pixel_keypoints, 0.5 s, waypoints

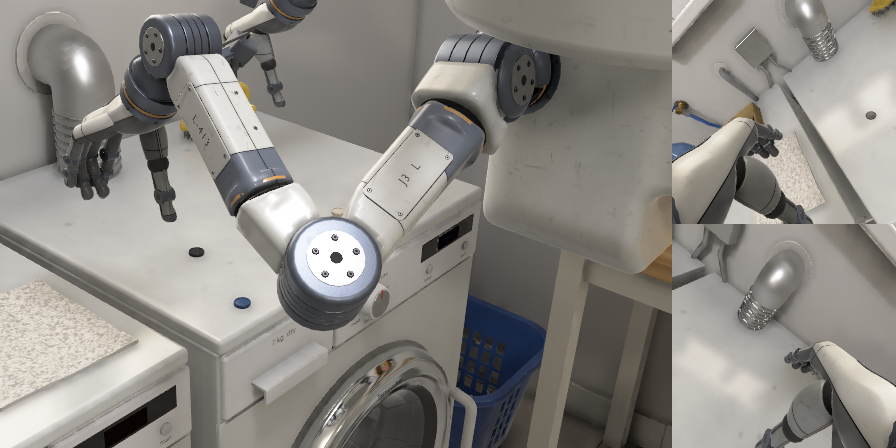R -127 -197 1341, -4 89 46, -78 -32 54, 96, tips 15 -12 123, 21 106 124, 4 106 125, -13 107 122, -28 104 102. L -225 -32 1012, -4 89 46, 78 32 -54, 91, tips 15 12 123, 19 -105 124, 4 -83 122, -13 -89 122, -28 -97 106. Camera 1472, 4 -89 -46

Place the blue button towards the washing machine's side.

L290301500325474505271437495i497500500m502540453r503550448l506559456
